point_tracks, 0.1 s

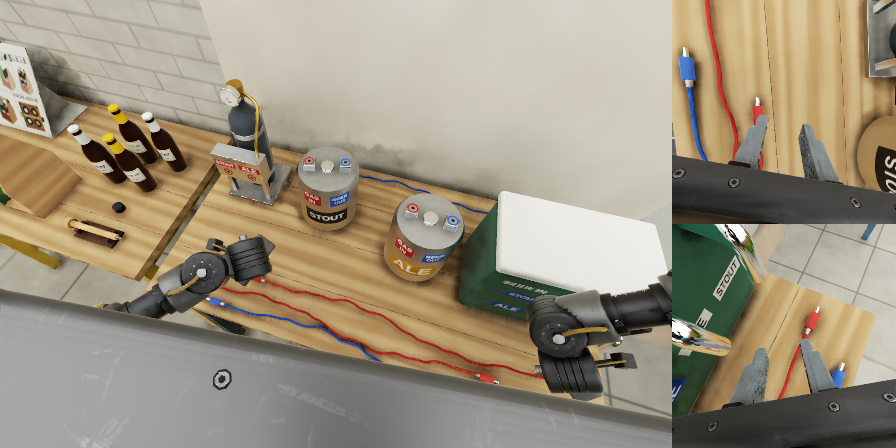R 501 309 667, 56 33 76, 30 77 -56, 36. L -210 94 791, -21 13 97, 56 -80 23, 36. Base. Camera 1600, 0 -51 -86
0: (566.9, 366.8, 0.576)
1: (557.2, 352.6, 0.683)
2: (576.0, 379.3, 0.651)
10: (250.9, 258.9, 0.675)
11: (260.1, 250.6, 0.797)
12: (246.5, 268.5, 0.784)
base: (0.000, 0.000, 0.000)

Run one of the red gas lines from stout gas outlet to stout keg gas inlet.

0: (566.0, 370.1, 0.588)
1: (563.0, 357.5, 0.689)
2: (577.8, 385.3, 0.658)
10: (256.8, 259.9, 0.684)
11: (261.2, 253.9, 0.806)
12: (248.9, 272.4, 0.789)
